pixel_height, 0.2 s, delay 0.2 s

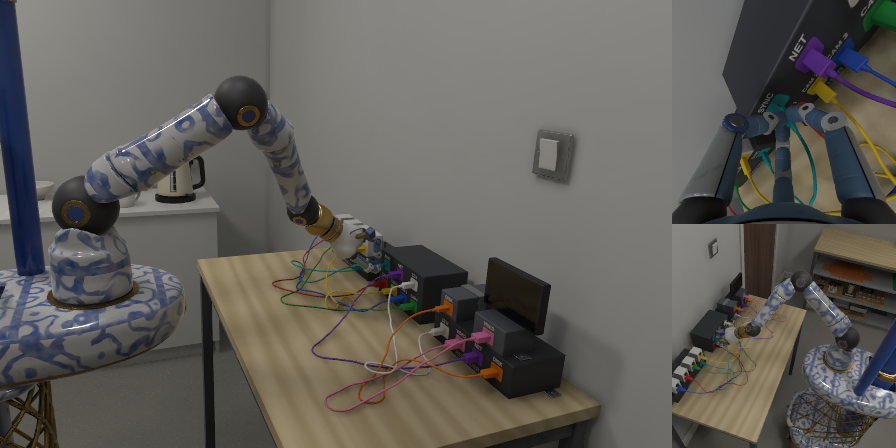R 121 454 1264, 73 60 31, -55 80 -25, 2, tips 0 -4 141, 10 5 144, -10 4 144. Base. Camera 547, 1 27 96, 100 -4 0

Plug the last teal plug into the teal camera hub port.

R381262094500500500508t500506497i473491481m528491480 B500500500
